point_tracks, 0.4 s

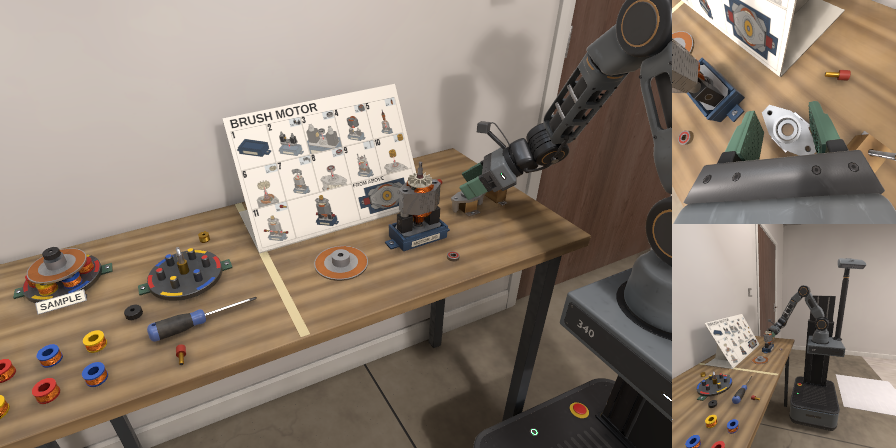R 313 -94 1124, -73 41 54, 29 -53 79, 58. Base. Camera 634, -6 -83 -56
0: (516.4, 158.4, 1.058)
1: (467.2, 191.0, 1.093)
2: (469.5, 175.5, 1.155)
base: (0.000, 0.000, 0.000)

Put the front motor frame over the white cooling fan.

0: (515.3, 160.4, 1.061)
1: (466.8, 188.6, 1.112)
2: (468.1, 181.0, 1.142)
